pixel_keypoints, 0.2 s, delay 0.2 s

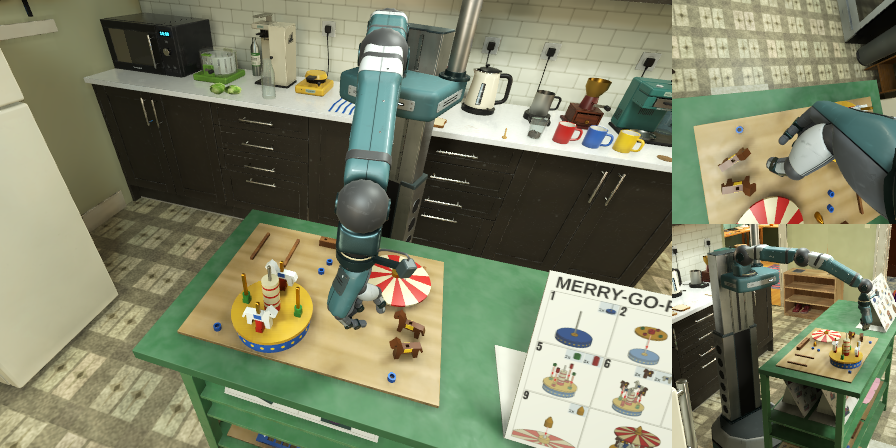R 62 165 629, 51 53 68, -76 64 8, 14, tips 16 26 124, 15 68 125, 6 43 74. Base. Camera 1543, 5 -80 -60

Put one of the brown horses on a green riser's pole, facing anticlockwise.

R511611575552656535540664543t500499500i500500500m500500500
